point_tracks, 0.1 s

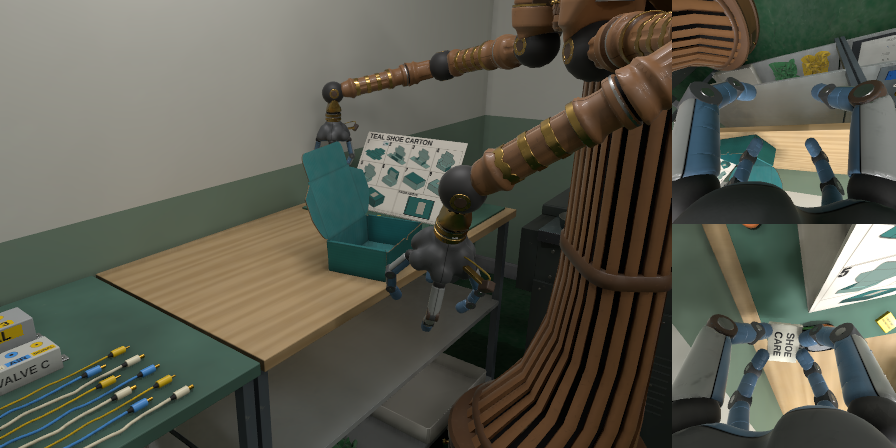R -8 -216 2118, 1 94 33, -12 33 -94, 47, tips 0 -36 177, 31 12 175, 9 31 175, -34 -11 176. L 189 152 1113, -9 74 66, -19 64 -74, 109, tips 0 64 179, 64 0 179, 0 -64 179, -65 0 179. Base. Camera 642, -1 -94 -33
0: (332.6, 135.7, 2.078)
1: (334.0, 164.7, 2.149)
2: (331.9, 168.8, 2.087)
3: (0.000, -0.036, 0.177)
4: (0.031, 0.012, 0.175)
5: (0.009, 0.031, 0.175)
6: (-0.034, -0.011, 0.176)
10: (441.2, 256.2, 1.034)
11: (426.3, 322.6, 1.065)
12: (430.4, 275.2, 1.161)
13: (0.000, 0.064, 0.179)
14: (0.064, 0.000, 0.179)
15: (0.000, -0.064, 0.179)
16: (-0.065, 0.000, 0.179)
base: (0.000, 0.000, 0.000)

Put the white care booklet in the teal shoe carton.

0: (336.8, 130.3, 2.022)
1: (338.7, 160.9, 2.085)
2: (335.9, 163.9, 2.037)
3: (0.000, -0.025, 0.172)
4: (0.020, 0.000, 0.170)
5: (0.000, 0.018, 0.170)
6: (-0.019, 0.000, 0.169)
10: (441.4, 256.3, 1.033)
11: (426.4, 322.8, 1.065)
12: (430.5, 275.2, 1.161)
13: (0.000, 0.065, 0.179)
14: (0.065, 0.000, 0.179)
15: (0.000, -0.065, 0.179)
